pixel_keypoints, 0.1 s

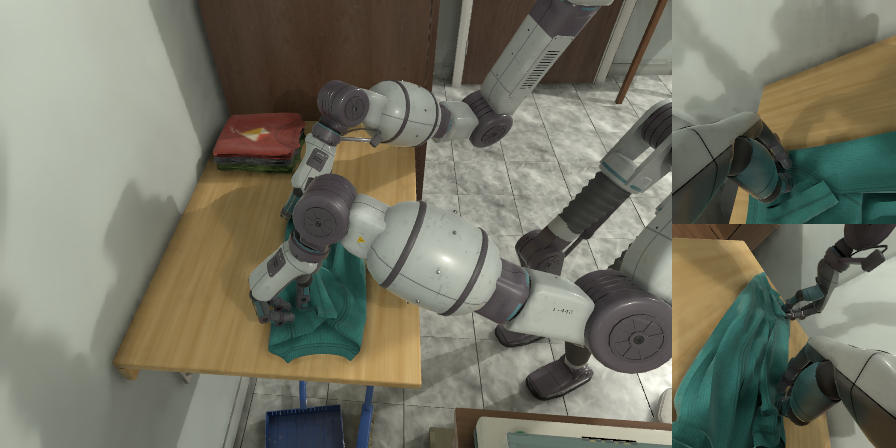R -86 -31 986, -38 58 72, -30 66 -69, 7, tips 21 44 153, 30 72 155, 6 72 154. L -79 149 811, 22 63 74, 92 -39 7, 8, tips 21 -44 153, 30 -72 154, 6 -72 154. Base. Camera 1491, -7 -69 -72

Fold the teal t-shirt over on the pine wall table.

R478427502463472504458487500t500500500i500500500m500500500 L435567504465616503448627503t500500500i500500500m500500500 B500500500
